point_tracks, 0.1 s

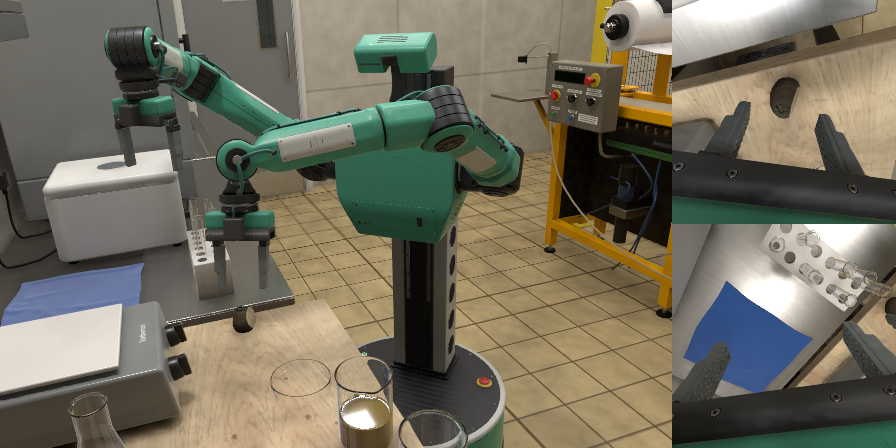R -348 -119 1057, 6 93 36, 89 11 -44, 110. L -162 98 962, 2 99 12, 99 0 -14, 63. Camera 505, -6 -93 -36
0: (140.9, 97.0, 1.013)
1: (127.7, 158.6, 1.085)
2: (178.8, 163.0, 1.028)
10: (239.3, 210.9, 0.948)
11: (265.3, 279.9, 0.956)
12: (218.9, 279.4, 0.967)

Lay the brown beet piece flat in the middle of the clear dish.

0: (141.0, 97.0, 1.013)
1: (127.7, 158.5, 1.085)
2: (178.8, 162.9, 1.028)
10: (238.8, 213.1, 0.947)
11: (265.0, 282.1, 0.956)
12: (218.5, 281.6, 0.967)
